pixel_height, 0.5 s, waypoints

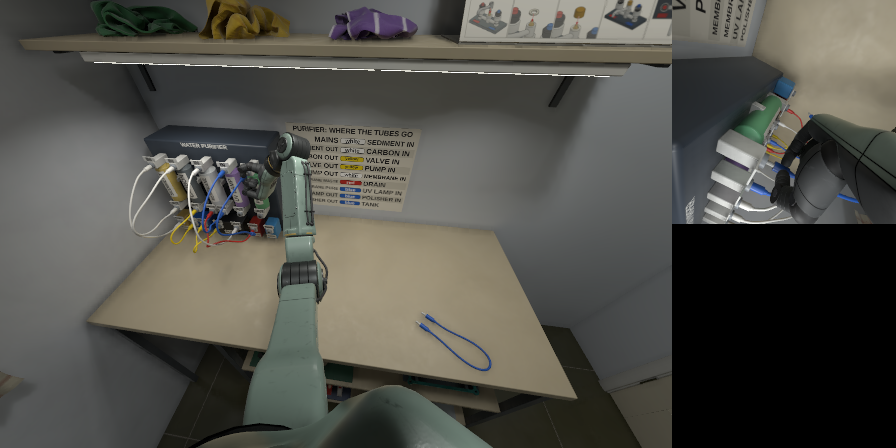R -313 414 661, -95 9 31, 7 100 -6, 0, tips 23 41 129, 24 68 131, 8 54 76, -14 52 67. Base. Head -54 43. Camera 756, 0 68 73, 100 0 0

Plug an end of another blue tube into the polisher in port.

R241178341502502499499t501505498i501494497m500500500r500501499 B500500500
